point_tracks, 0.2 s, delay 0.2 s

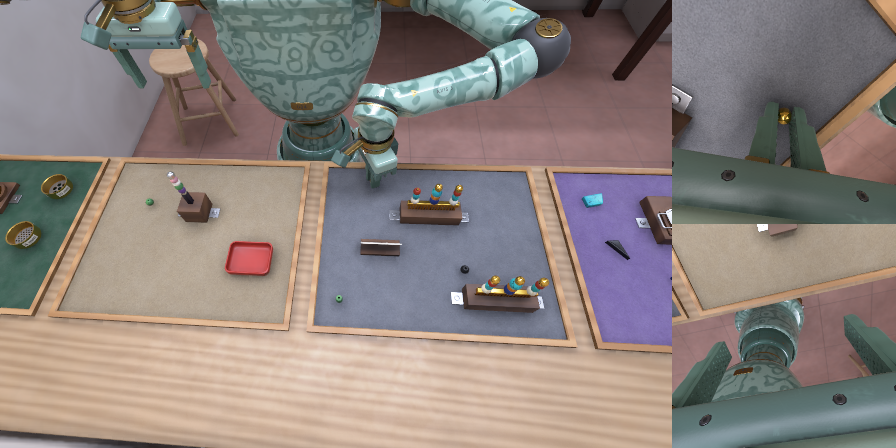R -292 -257 619, 5 49 87, -100 -3 7, 110. L 84 -102 791, 5 48 87, -37 -80 47, 13. Base. Camera 657, -5 -49 -87
0: (133.9, 9.4, 0.515)
1: (206.5, 78.5, 0.615)
2: (136.1, 78.5, 0.624)
10: (374.3, 141.7, 0.686)
11: (369.1, 172.7, 0.799)
12: (375.1, 183.4, 0.784)
base: (0.000, 0.000, 0.000)

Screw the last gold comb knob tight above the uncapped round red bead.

0: (134.0, 9.3, 0.515)
1: (206.6, 78.4, 0.615)
2: (136.2, 78.4, 0.624)
10: (377.4, 132.3, 0.658)
11: (372.0, 168.2, 0.767)
12: (377.1, 174.3, 0.759)
